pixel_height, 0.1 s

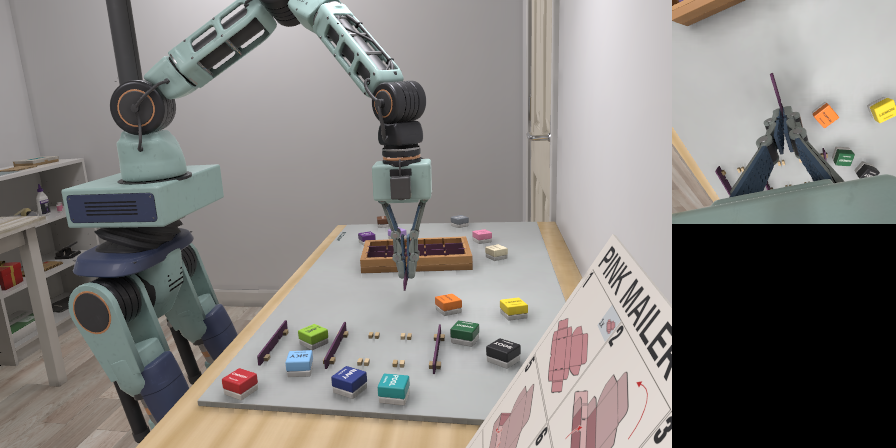R 98 324 952, 0 100 -2, 98 0 -19, 2. Base. Camera 401, -2 24 97, 100 8 0

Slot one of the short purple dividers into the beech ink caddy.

R417255077501498500498 B500500500
